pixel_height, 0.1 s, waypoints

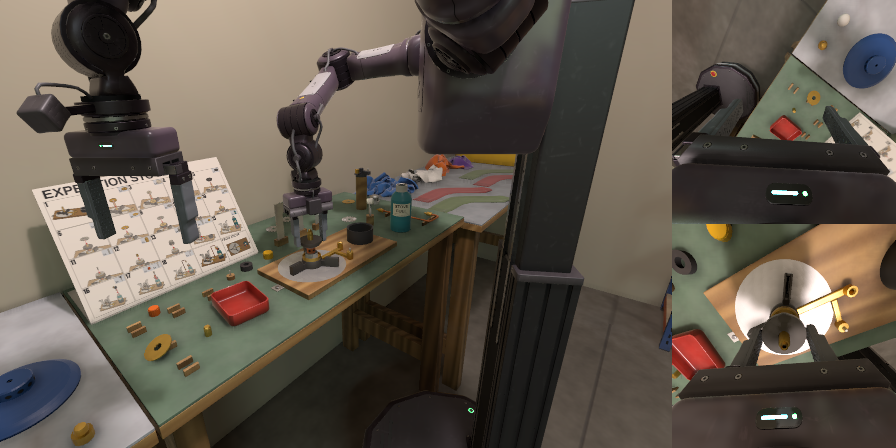R -77 345 789, 0 100 0, 88 0 47, 59. L -241 153 395, 0 100 0, -98 0 20, 110. Base. Camera 434, -1 36 93, 100 4 0

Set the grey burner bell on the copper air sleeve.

R309237089500500500509 L145229280500500500500 B500500500
